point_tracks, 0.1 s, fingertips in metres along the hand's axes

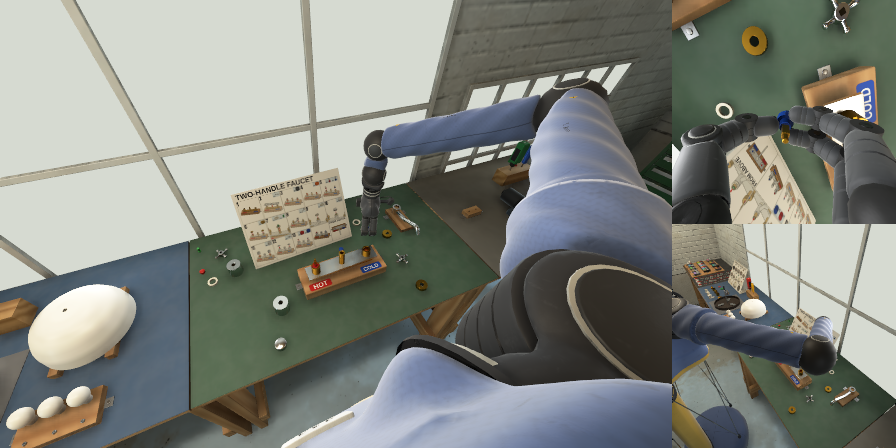R 122 17 1022, 0 69 73, -3 72 -69, 9, tips 0 -17 158, 15 15 160, -15 13 160. Base. Camera 844, 0 -70 -71
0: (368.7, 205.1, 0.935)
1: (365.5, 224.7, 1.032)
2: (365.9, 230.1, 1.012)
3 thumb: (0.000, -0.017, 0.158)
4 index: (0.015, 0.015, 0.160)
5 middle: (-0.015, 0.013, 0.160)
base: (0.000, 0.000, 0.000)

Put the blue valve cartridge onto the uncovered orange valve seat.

0: (367.1, 211.6, 0.886)
1: (363.4, 232.8, 0.979)
2: (364.8, 236.7, 0.965)
3 thumb: (0.000, -0.014, 0.156)
4 index: (0.015, 0.010, 0.158)
5 middle: (-0.015, 0.011, 0.159)
